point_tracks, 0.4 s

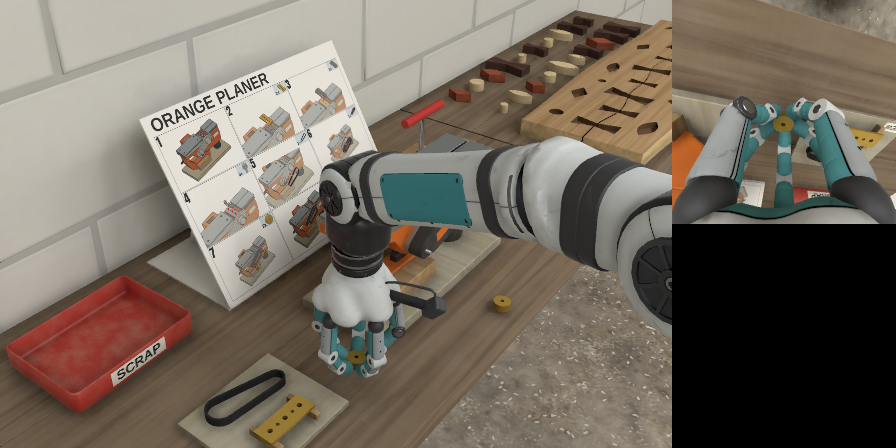R 25 170 943, 0 83 55, -98 10 -15, 19, tips 0 -19 146, 17 -6 146, 11 13 146, -10 14 146, -17 -6 146. Base. Camera 698, 0 -84 -54
0: (355.9, 282.0, 0.876)
1: (369.4, 354.1, 0.946)
2: (339.2, 357.9, 0.940)
3: (0.000, -0.019, 0.146)
4: (0.017, -0.006, 0.146)
5: (0.011, 0.013, 0.146)
6: (-0.010, 0.014, 0.146)
7: (-0.017, -0.006, 0.146)
base: (0.000, 0.000, 0.000)

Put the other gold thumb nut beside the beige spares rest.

0: (354.1, 299.1, 0.890)
1: (362.5, 370.4, 0.957)
2: (343.8, 372.9, 0.954)
3: (0.001, -0.006, 0.138)
4: (0.000, 0.000, 0.136)
5: (0.003, 0.000, 0.138)
6: (-0.002, 0.003, 0.139)
7: (0.002, -0.005, 0.136)
